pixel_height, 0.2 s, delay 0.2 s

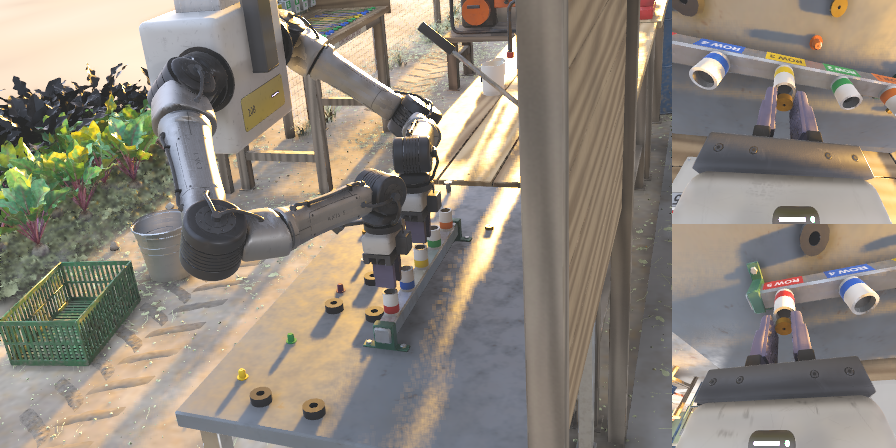R 14 712 1346, 0 100 0, 38 0 92, 20. L 88 712 1522, 0 100 0, 38 0 93, 20. Camera 837, -5 40 91, 99 12 0

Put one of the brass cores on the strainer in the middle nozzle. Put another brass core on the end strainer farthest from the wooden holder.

R388281114500500500496 L419238114500500500496
